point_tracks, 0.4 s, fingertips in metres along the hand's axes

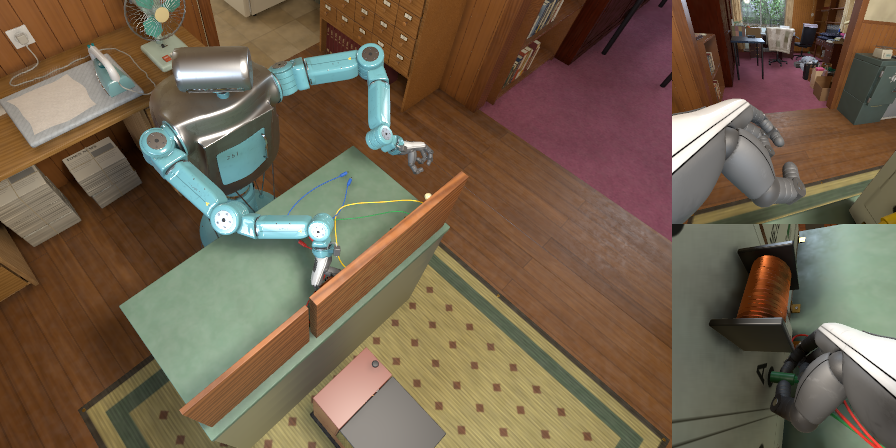R 9 210 1267, 65 66 38, -74 65 15, 0, tips 14 35 105, 19 56 108, 6 45 63. L 315 -193 1454, 48 79 39, -68 61 -39, 14, tips 17 -26 107, 17 -68 108, 6 -43 75. Base. Camera 1294, 4 -51 -86
0: (311.4, 267.5, 1.222)
1: (340.4, 289.6, 1.265)
2: (335.4, 293.8, 1.268)
3 thumb: (0.014, 0.035, 0.105)
4 index: (0.019, 0.056, 0.108)
5 middle: (0.006, 0.045, 0.063)
10: (410.5, 138.6, 1.408)
11: (421.7, 170.9, 1.447)
12: (427.6, 165.4, 1.461)
13 thumb: (0.017, -0.026, 0.107)
14 index: (0.017, -0.068, 0.108)
15 middle: (0.006, -0.043, 0.075)
base: (0.000, 0.000, 0.000)

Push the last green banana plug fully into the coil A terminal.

0: (315.2, 267.5, 1.217)
1: (342.5, 291.3, 1.261)
2: (337.4, 295.0, 1.265)
3 thumb: (0.020, 0.055, 0.094)
4 index: (0.023, 0.037, 0.095)
5 middle: (0.006, 0.045, 0.064)
10: (410.8, 138.9, 1.408)
11: (421.9, 171.2, 1.448)
12: (427.9, 165.6, 1.462)
15 middle: (0.006, -0.044, 0.074)
